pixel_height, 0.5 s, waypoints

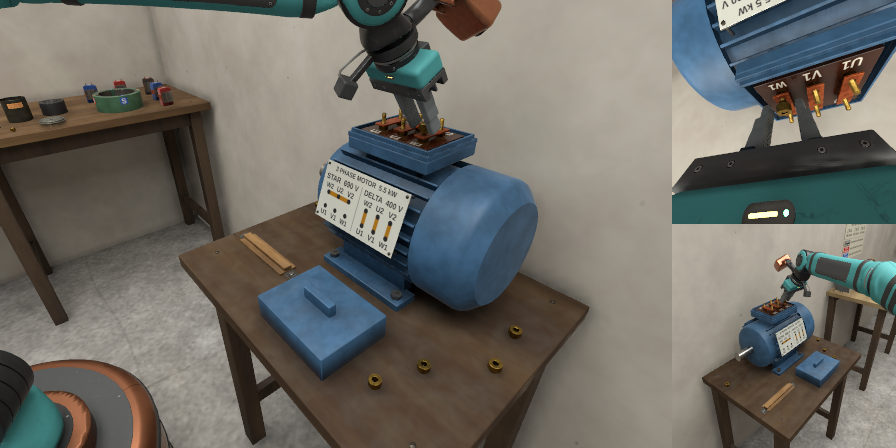R 137 174 600, 44 84 31, -57 0 82, 31. Base. Camera 489, -1 52 86, 100 1 0

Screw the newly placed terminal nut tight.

R424121315477451521500 B500500500
